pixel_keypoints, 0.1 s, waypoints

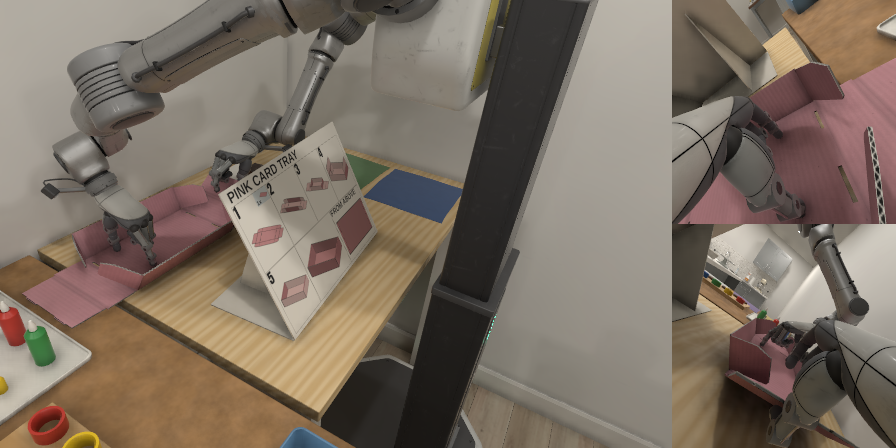R -284 -81 1140, -34 94 7, -41 -8 -91, 34, tips 14 16 124, 16 84 125, 7 47 80, -11 43 71. L -444 65 974, -7 84 54, -93 -25 27, 58, tips 10 0 134, 16 -103 135, 6 -47 81, -11 -43 71. Base. Camera 630, 7 -84 -54

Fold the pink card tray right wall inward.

R397384491390454493375449486t500500502i500502502m500500501r499500500 L289474501283537502314553500t500500500i501500500m501500500r500500500 B500500500
